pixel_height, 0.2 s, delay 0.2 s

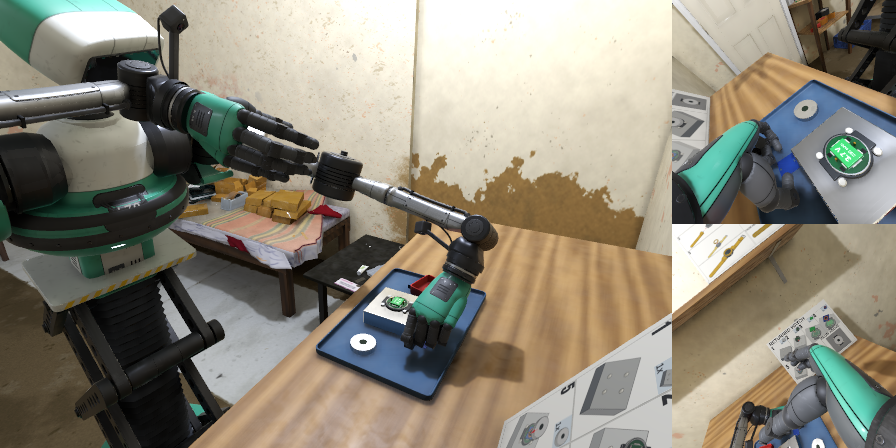R -57 103 540, 87 35 34, 34 6 -94, 96, tips 15 -12 123, 21 106 124, 4 106 125, -13 107 122, -28 104 102. L 142 491 598, -10 99 10, 69 -1 73, 21, tips 17 -22 106, 17 -72 107, 6 -44 74, -10 -40 66, -22 -39 60. Base. Camera 502, -1 39 92, 100 3 0

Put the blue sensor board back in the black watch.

L420343003500492500501t500500500i500500500m500500499l500500500 B500500500
